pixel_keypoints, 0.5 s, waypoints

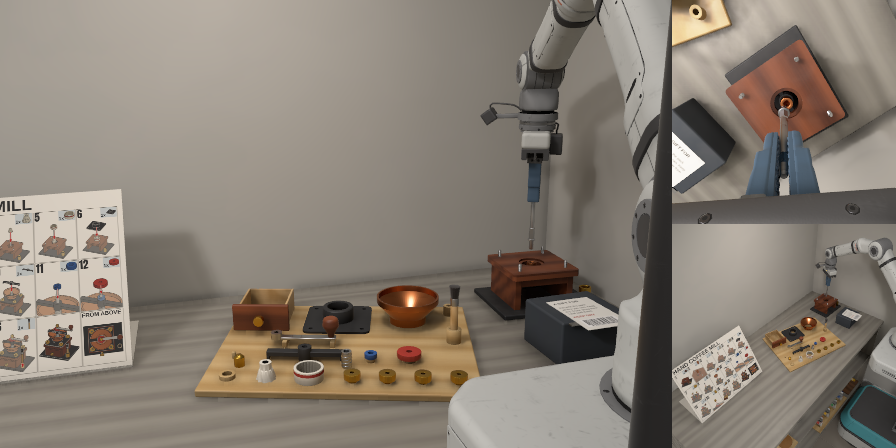R 367 -55 1218, 3 97 26, 31 -25 92, 7. Base. Camera 488, -3 -97 -26

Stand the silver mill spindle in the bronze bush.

R699369504696467507696463502 B500500500
